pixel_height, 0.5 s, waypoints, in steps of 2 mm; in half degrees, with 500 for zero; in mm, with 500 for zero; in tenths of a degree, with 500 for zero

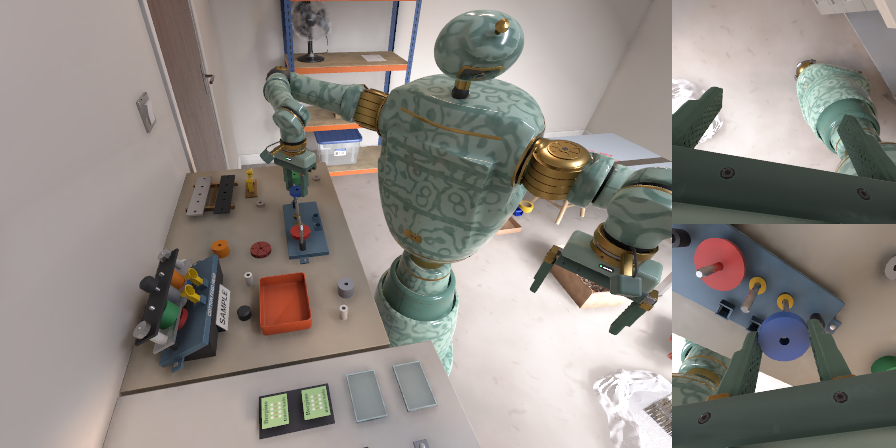R -104 509 779, 0 100 1, -83 -1 55, 44. L 408 440 334, 0 100 0, -73 0 69, 110. Base. Camera 1528, 1 63 77, 100 -2 0

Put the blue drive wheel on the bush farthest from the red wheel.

R295194499499500500494 L574303544 B500500500
